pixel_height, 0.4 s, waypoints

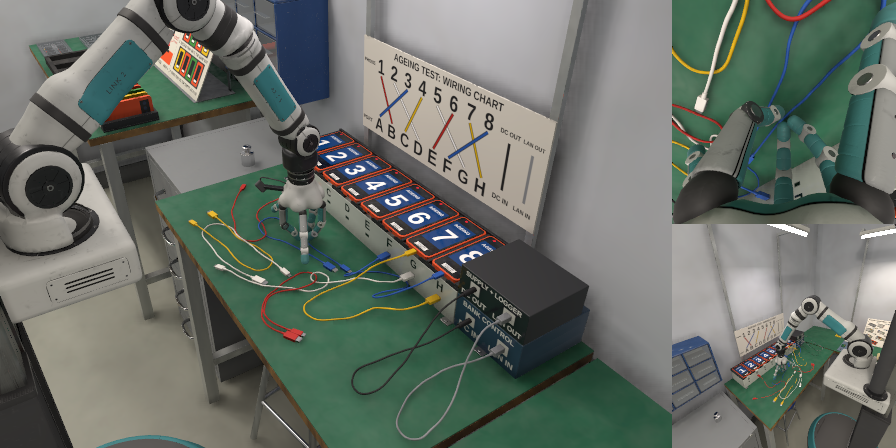R -84 828 1167, 0 100 0, 93 0 37, 9, tips 0 -12 147, 111 -36 131, 8 10 147, -8 10 147, -113 -36 129. Base. Camera 861, -1 57 82, 100 1 0

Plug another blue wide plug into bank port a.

R319239050500500500509t500494500i502500498m503505500r497504500l500500500 B500500500
